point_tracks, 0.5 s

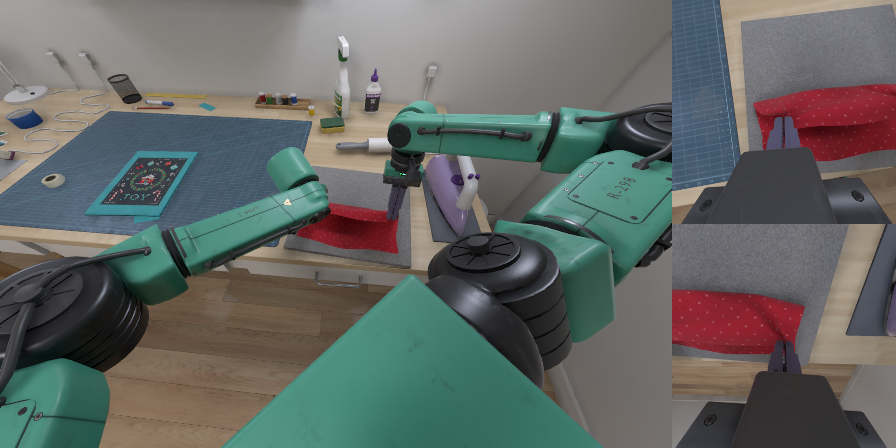R 145 -25 591, -4 75 66, 99 14 -10, 2. L -51 -46 608, 10 17 98, 98 14 -12, 2. Camera 1404, 0 -59 -81
0: (401.8, 171.7, 0.512)
1: (386.9, 212.8, 0.593)
2: (395.5, 213.9, 0.590)
10: (305.9, 192.1, 0.491)
11: (320.0, 206.3, 0.607)
12: (312.0, 205.2, 0.610)

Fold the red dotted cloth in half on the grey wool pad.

0: (401.3, 171.3, 0.513)
1: (386.1, 212.3, 0.594)
2: (395.4, 213.5, 0.591)
10: (305.6, 192.2, 0.492)
11: (320.1, 206.4, 0.608)
12: (311.4, 205.2, 0.611)
